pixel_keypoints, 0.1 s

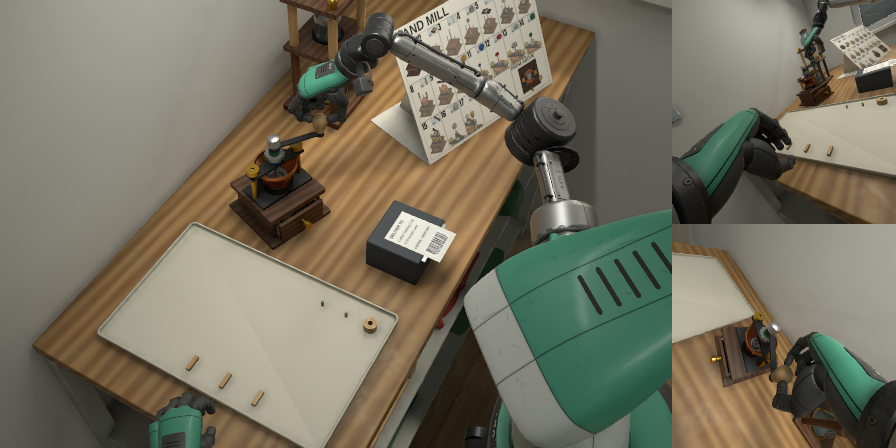R -31 -191 1366, 2 62 79, -100 -5 7, 14, tips 15 26 107, 17 66 108, 6 45 63, -10 43 56, -22 42 51. L -193 298 1091, 14 10 99, 21 97 -13, 16, tips 15 -32 124, 21 -62 125, 4 -62 125, -13 -63 122, -28 -65 109. Base. Camera 2004, -1 -63 -78

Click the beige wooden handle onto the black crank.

R478276502486350501476349501t504520490i504480488m500501500r500500500l500500500 L343814501374812501369773501t500500500i500500500m500499500r500499500l500501500 B500500500
